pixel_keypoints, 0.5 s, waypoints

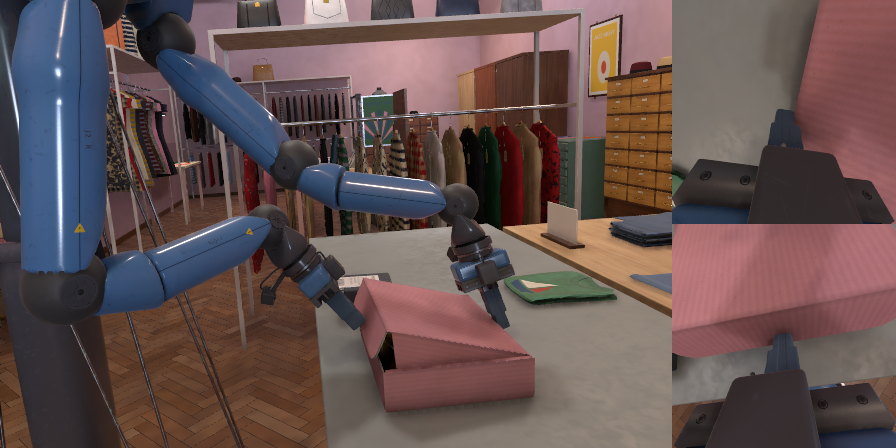R 34 167 894, 66 72 19, 7 19 -98, 0. L 295 174 919, 35 94 0, -94 35 -1, 0. Base. Camera 430, -7 -98 -19

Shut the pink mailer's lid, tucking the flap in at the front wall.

R474560498520629498521635498 L639550500657647500667641500 B500500500
